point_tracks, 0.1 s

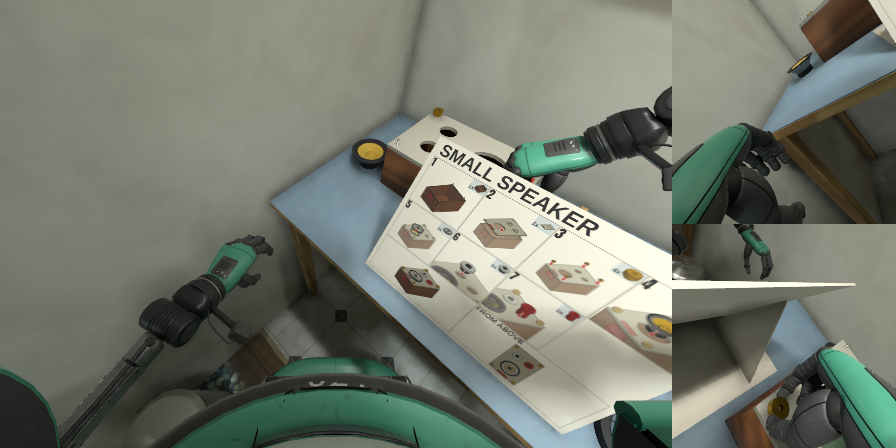R 330 -44 478, 1 56 83, -95 -24 18, 11, tips 16 28 124, 16 63 126, 7 45 70, -10 42 62, -22 41 56. L -172 94 581, 15 19 97, -34 93 -13, 46, tips 15 -17 124, 21 -77 125, 4 -77 125, -13 -77 121, -27 -79 109. Base. Head 0 50. Camera 527, -1 -56 -83
0: (552.0, 149.3, 0.378)
1: (516.4, 201.6, 0.475)
2: (499.0, 198.0, 0.481)
3: (0.016, 0.028, 0.124)
4: (0.016, 0.063, 0.126)
5: (0.007, 0.045, 0.070)
6: (-0.010, 0.042, 0.062)
7: (-0.022, 0.041, 0.056)
10: (232.2, 261.3, 0.464)
11: (255.3, 276.9, 0.576)
12: (266.0, 250.0, 0.585)
13: (0.015, -0.017, 0.124)
14: (0.021, -0.077, 0.125)
15: (0.004, -0.077, 0.125)
16: (-0.013, -0.077, 0.121)
17: (-0.027, -0.079, 0.109)
base: (0.000, 0.000, 0.000)
head: (-0.002, 0.872)

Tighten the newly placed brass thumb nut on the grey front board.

0: (552.3, 149.2, 0.378)
1: (518.3, 201.8, 0.474)
2: (497.8, 197.5, 0.481)
3: (0.015, 0.024, 0.124)
4: (0.015, 0.067, 0.126)
5: (0.007, 0.045, 0.069)
7: (-0.021, 0.041, 0.055)
10: (232.3, 261.4, 0.464)
11: (255.4, 277.0, 0.577)
12: (266.2, 250.0, 0.585)
14: (0.021, -0.078, 0.126)
15: (0.004, -0.078, 0.125)
17: (-0.028, -0.079, 0.109)
